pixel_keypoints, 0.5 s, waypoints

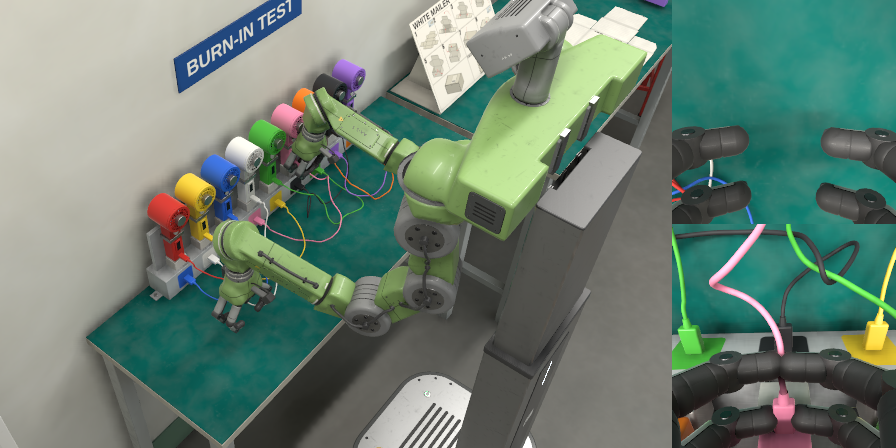R -91 -146 2089, -22 55 80, -61 57 -55, 0, tips 19 -7 130, 18 5 129, -18 11 132, -18 -12 132. L -208 204 1747, -3 68 73, -61 57 -55, 39, tips 19 27 130, 18 -27 131, -18 -27 131, -18 27 131. Base. Camera 1531, 3 -68 -73

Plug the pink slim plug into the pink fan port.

R473374500467413500462419500t500502494i500493492m500486487r500515487 L403582502397646500416619502t500501501i500499500m500500500r500500500 B500500500
